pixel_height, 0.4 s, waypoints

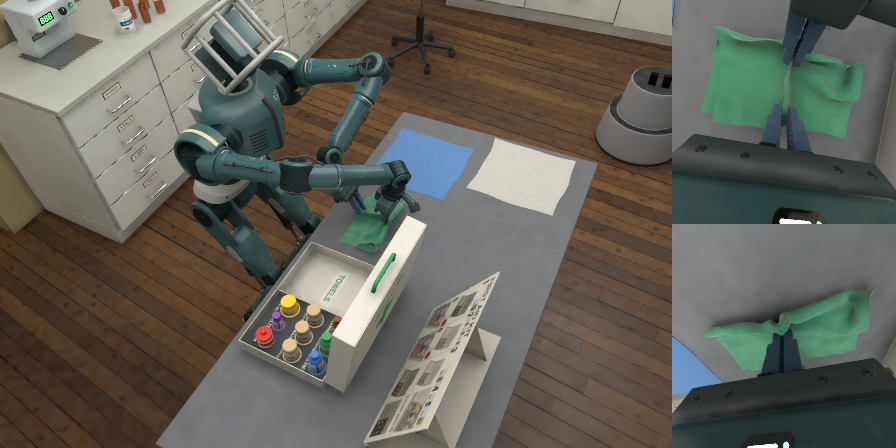R 53 1301 1197, -18 98 12, -50 1 -86, 3. L -19 1300 1234, 41 88 -24, -50 0 -87, 10. Base. Camera 1343, -6 74 67, 100 8 0

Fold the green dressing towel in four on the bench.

R385203096500500500497 L360195096500500500496 B500500500
